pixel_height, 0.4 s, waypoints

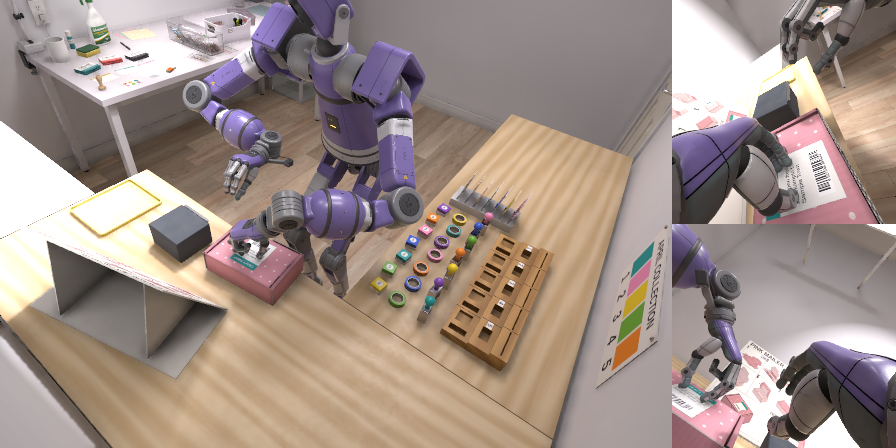R -215 689 824, -32 57 -76, -23 -82 -53, 36, tips 15 21 125, 24 72 126, 6 72 126, -10 40 66. L -150 757 672, -1 100 0, 95 0 -31, 29, tips 15 -25 124, 23 -69 125, 6 -70 124, -10 -40 66. Base. Camera 838, 6 69 72, 100 -9 0

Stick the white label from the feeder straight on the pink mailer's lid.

R234192149t500500500i500500500m500500500r500500500 L258243082500500499501t501502500i501499501m500500501r500500501 B500500500
